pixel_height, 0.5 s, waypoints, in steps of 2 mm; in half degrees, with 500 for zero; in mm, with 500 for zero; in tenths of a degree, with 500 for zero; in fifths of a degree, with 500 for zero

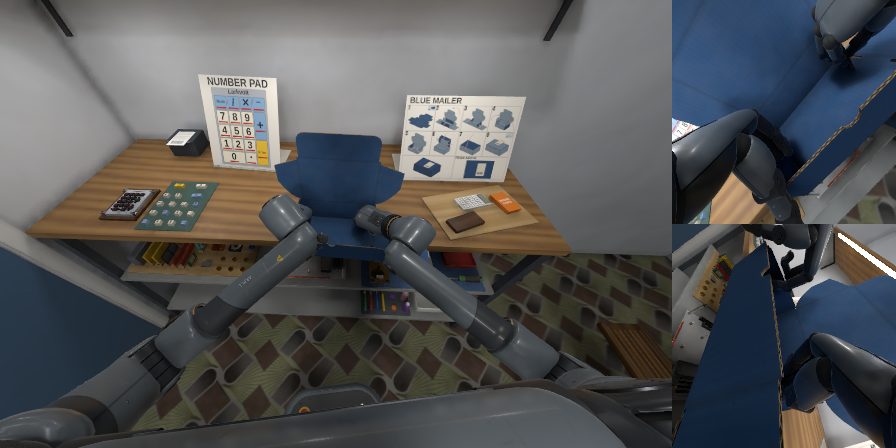R 91 537 455, 6 84 54, -82 -27 51, 0, tips 12 38 122, 24 51 125, 6 52 126, -14 43 56. L -105 516 406, -19 98 4, -20 0 -98, 71, tips 8 28 113, 25 -58 123, 6 -62 124, -13 -43 68. Base. Head -6 49. Camera 1434, 0 76 65, 100 0 0

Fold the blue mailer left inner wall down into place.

R364227442499500500500t506526488i499485493m500483490r500500500 L300229458500500500499t500500500i500500500m500502499r500501500 E499500
